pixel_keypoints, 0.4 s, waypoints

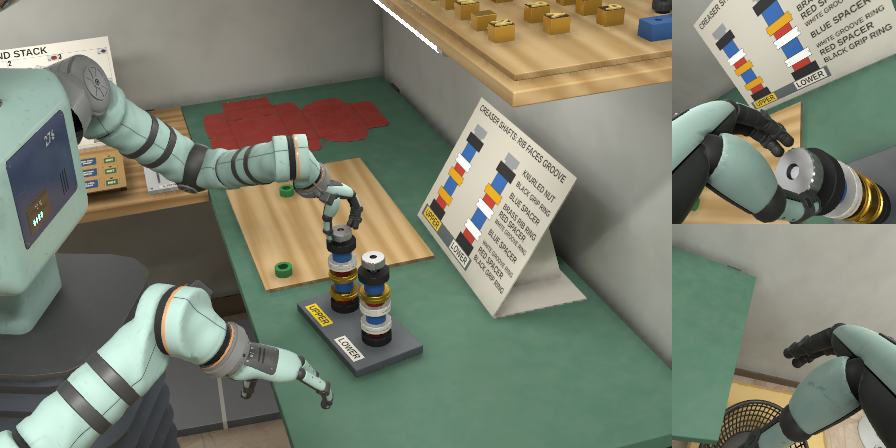R -62 211 1083, 10 65 76, 99 1 -13, 81, tips 13 -10 103, 18 89 104, 3 90 105. L 11 10 1580, 6 87 48, -66 40 -63, 46, tips 12 -10 104, 20 -69 105, 6 -69 105. Base. Camera 1765, -6 -87 -49

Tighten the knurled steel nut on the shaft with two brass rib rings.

R434672500t500500500 L501419499494518500515497499t500499500i500501500 B500500500
